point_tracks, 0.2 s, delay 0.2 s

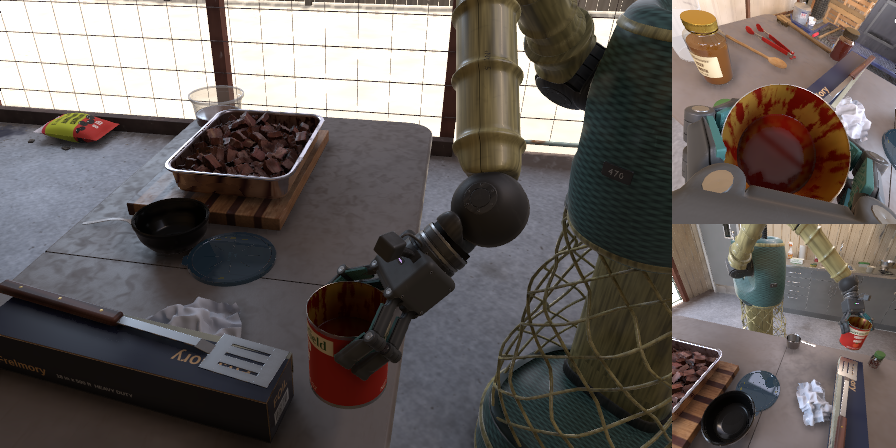R 5 133 677, -74 65 19, -23 -51 83, 100. Camera 1507, -1 -85 -53
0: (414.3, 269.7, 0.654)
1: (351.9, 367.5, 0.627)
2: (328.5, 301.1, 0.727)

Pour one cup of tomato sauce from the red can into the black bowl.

0: (412.0, 265.7, 0.657)
1: (348.0, 358.1, 0.636)
2: (327.8, 301.1, 0.723)
